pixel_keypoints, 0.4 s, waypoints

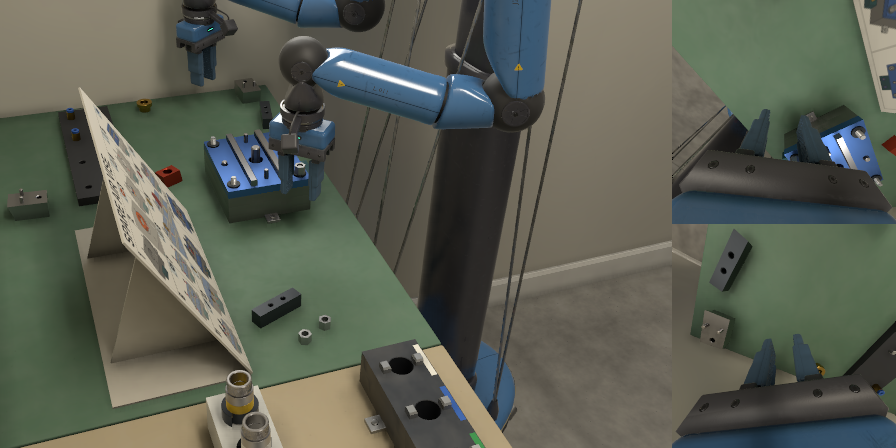R -274 -306 1731, -4 82 58, -53 47 -71, 27. L -58 -60 1379, -4 81 58, -93 -24 27, 39. Base. Camera 1711, 4 -82 -58

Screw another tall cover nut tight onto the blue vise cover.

R364196500374272500360284500 L464380473445479465481475484 B500500500
